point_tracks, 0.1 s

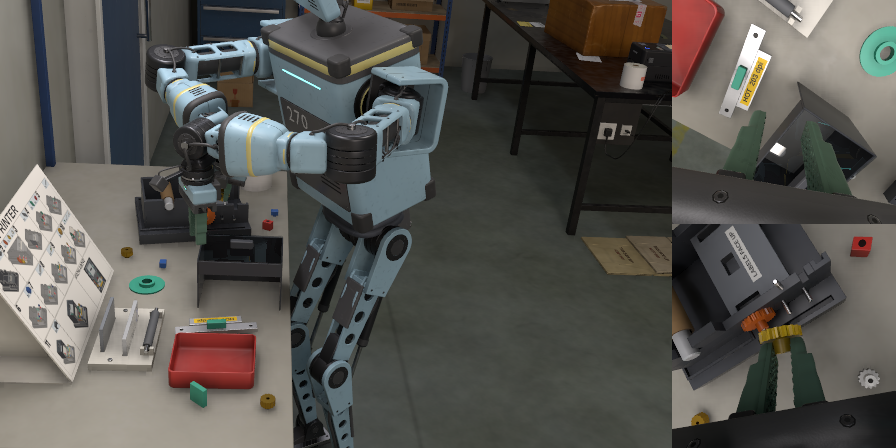R -280 -73 1966, -18 59 79, 97 22 5, 13. L -284 21 1655, -6 89 44, -42 -43 80, 32. Base. Camera 959, 7 -90 -44
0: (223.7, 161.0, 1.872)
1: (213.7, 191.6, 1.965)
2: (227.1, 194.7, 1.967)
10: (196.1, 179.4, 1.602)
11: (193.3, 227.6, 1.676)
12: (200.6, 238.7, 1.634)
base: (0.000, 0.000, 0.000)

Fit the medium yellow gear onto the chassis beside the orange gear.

0: (227.7, 176.9, 1.887)
1: (219.3, 205.4, 1.983)
2: (227.5, 205.6, 1.987)
10: (196.1, 179.5, 1.602)
11: (193.2, 227.6, 1.676)
12: (200.5, 238.8, 1.634)
